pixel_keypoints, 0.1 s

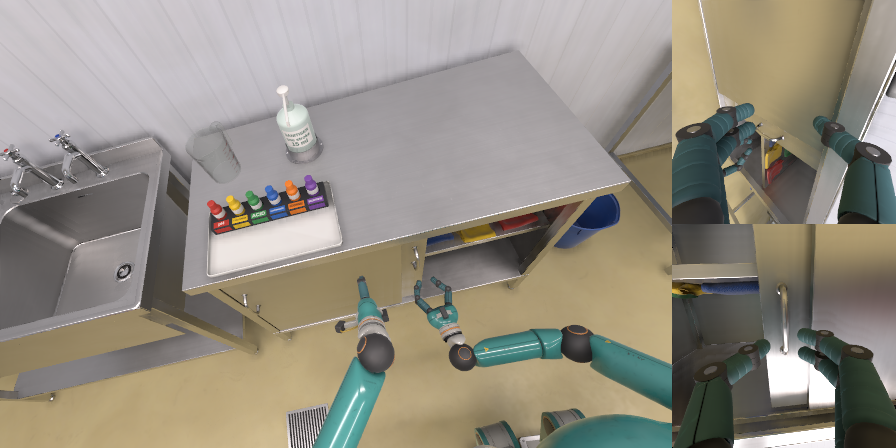R 292 192 1039, -25 -75 62, -95 33 2, 30, tips 0 -24 145, 12 23 146, -12 23 146. L 79 186 858, 1 -28 96, -26 -93 -27, 65, tips 0 41 145, 12 -40 147, -12 -40 147. Base. Camera 1665, -18 -50 -85

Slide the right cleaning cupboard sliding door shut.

R606639500598583500580592500t500500500i500501500m500500500 L532641499524580498532626501i500500500m500500500 B500500500
